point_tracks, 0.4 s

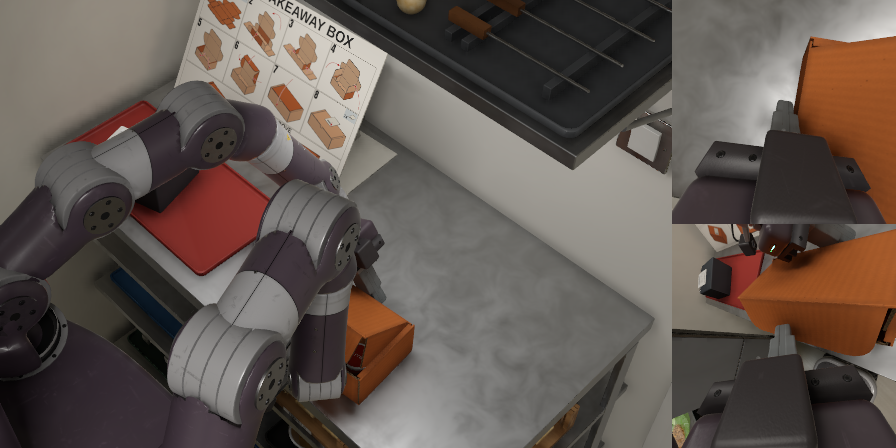R -61 151 1453, -16 -15 98, 84 50 22, 0. L 61 113 1579, 42 76 49, -65 63 -42, 0. Base. Camera 1311, 0 -66 -75
0: (304.3, 349.7, 1.336)
1: (287.5, 323.8, 1.450)
2: (299.1, 330.4, 1.455)
10: (342.0, 236.9, 1.520)
11: (369.6, 298.4, 1.575)
12: (377.7, 290.1, 1.583)
base: (0.000, 0.000, 0.000)

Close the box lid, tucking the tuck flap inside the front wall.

0: (319.2, 340.2, 1.359)
1: (295.8, 324.6, 1.473)
2: (306.3, 332.4, 1.477)
10: (337.4, 241.0, 1.514)
11: (369.7, 298.2, 1.574)
12: (379.4, 287.0, 1.582)
